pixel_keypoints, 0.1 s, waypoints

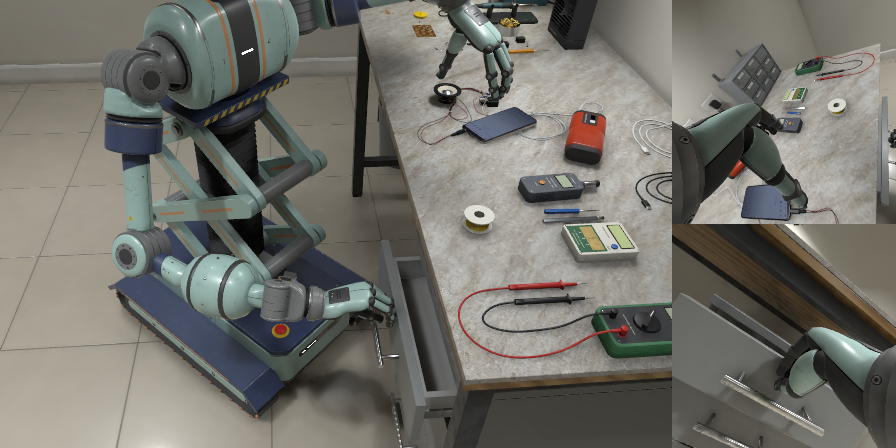R 92 181 1184, 65 53 55, 76 -52 -39, 5, tips 15 37 124, 21 56 125, 4 58 126, -12 57 121. L 244 -258 1092, -1 75 66, -77 -43 48, 96, tips 15 12 123, 21 -106 124, 4 -106 125, -13 -107 122. Camera 975, 2 -75 -66

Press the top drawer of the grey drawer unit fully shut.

R517592499548640500561630498t500499500i500500500m499503501r500500500 L642194499
